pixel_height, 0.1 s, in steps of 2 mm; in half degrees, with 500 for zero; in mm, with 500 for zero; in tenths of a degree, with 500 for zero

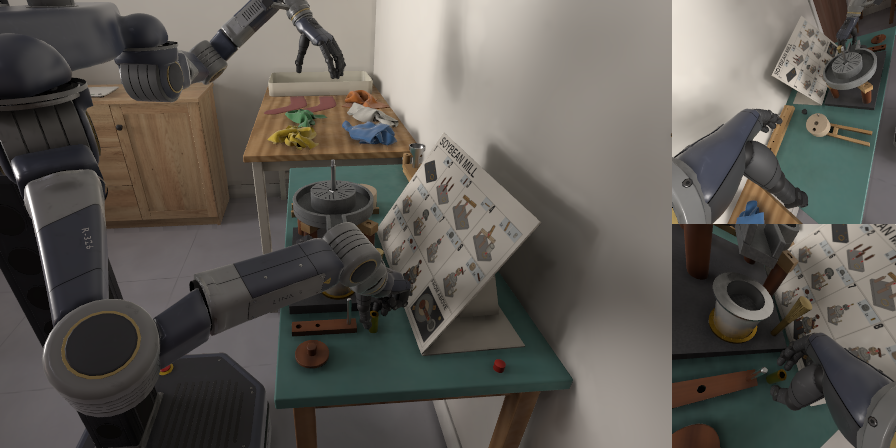R 69 522 550, 0 100 0, 57 0 82, 31, tips 15 23 124, 24 70 126, 6 70 125, -10 40 66, -21 39 60. L -56 202 1166, 0 100 0, -79 0 61, 96, tips 15 17 120, 21 -110 121, 4 -111 123, -13 -111 119, -28 -108 99. Base. Camera 1301, 0 51 86, 100 1 0

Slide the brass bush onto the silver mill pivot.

R374314389500500500495t500505500i500495500m500495500r500500499l500500500 Lt500500500i500499500m500501500r500501500l500499500 B500500500
